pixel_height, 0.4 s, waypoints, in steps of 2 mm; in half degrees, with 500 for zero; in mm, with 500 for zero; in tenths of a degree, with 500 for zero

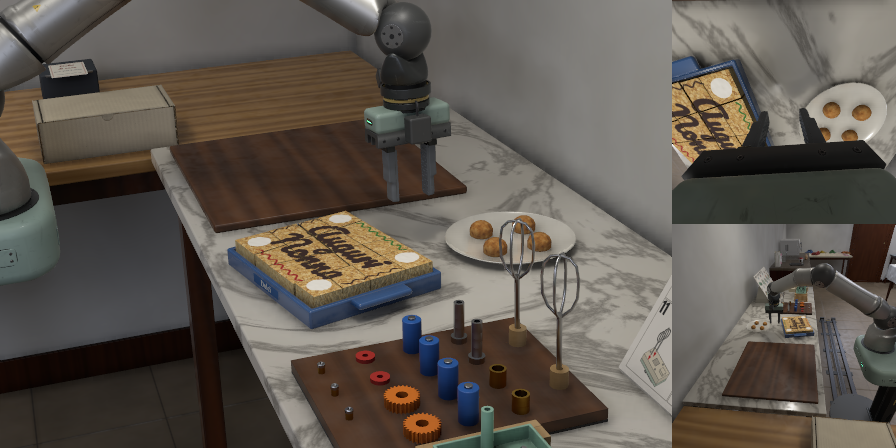R 80 559 1458, 3 100 -5, 93 -1 37, 43. Base. Camera 1441, -2 38 92, 100 5 0

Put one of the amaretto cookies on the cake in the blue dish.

R443187440502439504500 B500500500
